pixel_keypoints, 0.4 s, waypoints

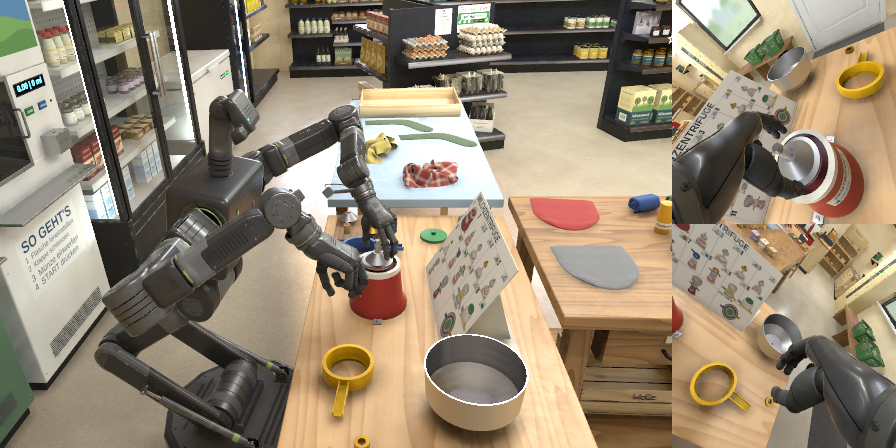R 11 132 1077, 4 88 47, 100 -2 -6, 26, tips 15 26 124, 24 67 126, 6 67 125, -10 40 66, -21 39 60. L 114 68 1456, 10 92 39, -57 -27 78, 79, tips 15 1 124, 24 -94 125, 7 -93 125, -10 -40 64, -21 -39 58. Base. Camera 922, -4 -88 -47

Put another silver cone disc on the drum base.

R502519500491597500517597500t500499500i500501500m500500500r500500500l500500500 L537434474530491473551505476t500499500i500500500m500500500r500500501l500500501
